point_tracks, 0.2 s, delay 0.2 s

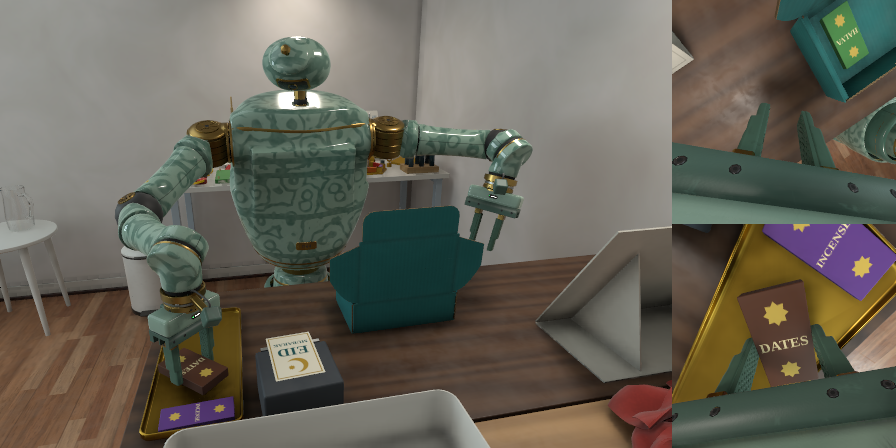R -246 243 754, 0 94 33, -52 28 -81, 57. L 328 42 991, -23 96 19, -83 -29 48, 32. Base. Camera 518, 0 -94 -34
0: (183.8, 302.9, 0.714)
1: (208.4, 352.9, 0.786)
2: (173.1, 377.4, 0.723)
10: (496.2, 189.8, 0.968)
11: (469.3, 237.9, 1.003)
12: (492.0, 245.0, 0.978)
base: (0.000, 0.000, 0.000)

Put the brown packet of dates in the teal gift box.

0: (182.5, 293.8, 0.709)
1: (206.2, 345.7, 0.778)
2: (173.2, 368.0, 0.720)
10: (496.2, 189.7, 0.968)
11: (469.2, 237.8, 1.003)
12: (491.9, 245.0, 0.978)
